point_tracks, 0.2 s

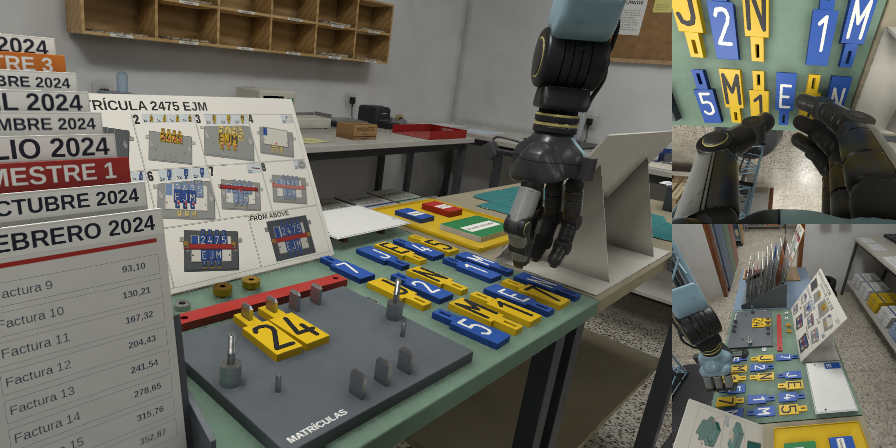R 296 39 807, -9 95 28, 72 -14 68, 24, tips 0 -25 176, 30 22 178, 0 22 178, -30 22 178. Base. Camera 335, 9 -95 -29
0: (545.0, 171.0, 0.773)
1: (522.5, 251.0, 0.792)
2: (535.9, 246.1, 0.822)
3: (0.000, -0.025, 0.176)
4: (0.030, 0.022, 0.178)
5: (0.000, 0.022, 0.178)
6: (-0.030, 0.022, 0.178)
base: (0.000, 0.000, 0.000)

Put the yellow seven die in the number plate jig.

0: (563.5, 179.7, 0.798)
1: (541.2, 257.0, 0.817)
2: (553.7, 252.0, 0.847)
